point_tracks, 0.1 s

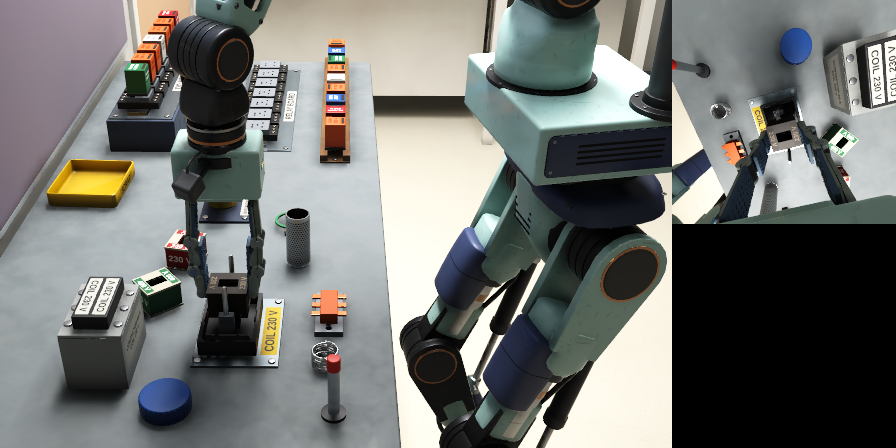R -130 64 1019, 0 86 51, -100 0 0, 47. Base. Camera 1451, 0 -86 -51
0: (220.1, 188.7, 0.957)
1: (254.7, 276.9, 1.019)
2: (198.8, 276.7, 1.019)
base: (0.000, 0.000, 0.000)

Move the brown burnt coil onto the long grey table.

0: (216.6, 157.5, 0.937)
1: (248.7, 249.3, 0.999)
2: (198.9, 249.3, 0.999)
